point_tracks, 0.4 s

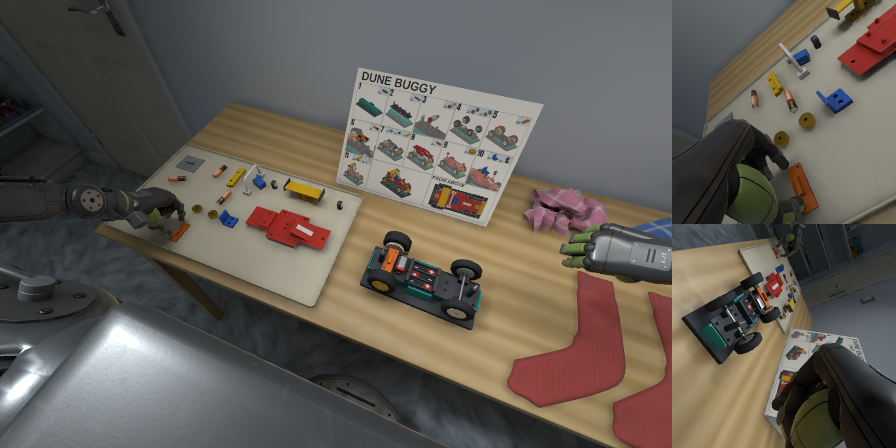R 420 69 522, 1 14 99, -94 -34 5, 0, tips 21 44 80, 17 48 124, 6 43 75, -10 40 66, -22 39 60. L -400 1 718, 0 58 81, -37 76 -54, 20, tips 15 -23 124, 15 -71 126, 7 -43 74, -10 -40 66, -21 -39 60. Base. Head 22 55. Camera 626, 0 -58 -82
0: (637.7, 260.5, 0.404)
1: (574.7, 263.2, 0.522)
2: (563.8, 259.3, 0.523)
3: (0.021, 0.044, 0.080)
4: (0.017, 0.048, 0.124)
5: (0.006, 0.043, 0.075)
6: (-0.010, 0.040, 0.066)
7: (-0.022, 0.039, 0.060)
10: (147.7, 190.5, 0.621)
11: (167.6, 229.4, 0.707)
12: (178.4, 217.3, 0.729)
13: (0.015, -0.023, 0.124)
14: (0.015, -0.071, 0.126)
15: (0.007, -0.043, 0.074)
16: (-0.010, -0.040, 0.066)
17: (-0.021, -0.039, 0.060)
base: (0.000, 0.000, 0.000)
head: (0.388, 0.955)

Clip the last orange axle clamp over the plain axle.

0: (637.9, 260.6, 0.404)
1: (574.8, 263.3, 0.522)
2: (563.9, 259.4, 0.523)
3: (0.021, 0.045, 0.080)
4: (0.017, 0.047, 0.125)
5: (0.006, 0.044, 0.075)
10: (152.1, 196.4, 0.636)
11: (171.0, 233.7, 0.723)
12: (181.5, 221.6, 0.744)
13: (0.015, -0.022, 0.124)
15: (0.006, -0.043, 0.074)
